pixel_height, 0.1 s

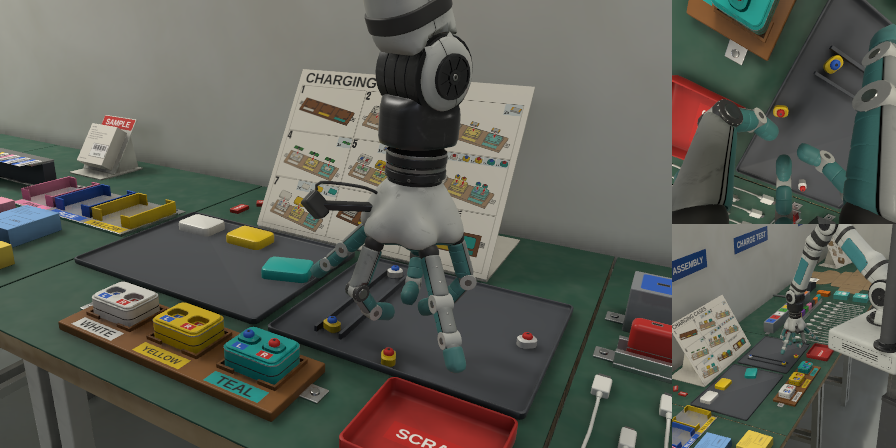R 77 304 555, -2 100 0, 82 1 57, 30, tips 0 -23 133, 112 -36 130, 13 19 133, -13 18 133, -112 -37 130. Base. Camera 370, 1 35 94, 100 -2 0

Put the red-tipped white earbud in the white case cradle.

R449306065500519499501t500500500i501500500m500500500r500500500l499499499 B500500500
